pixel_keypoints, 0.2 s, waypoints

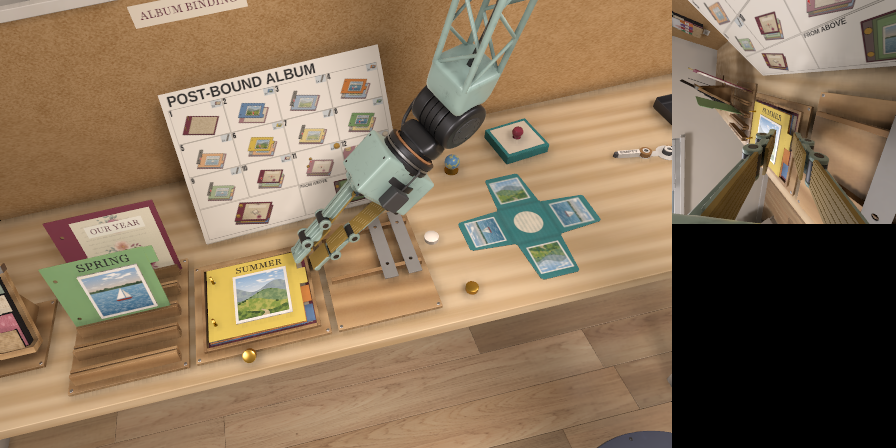R -43 51 920, -64 66 38, 71 32 63, 33. Base. Camera 778, -11 -64 -76

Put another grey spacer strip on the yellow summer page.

R524478480469532497491540498 B500500500
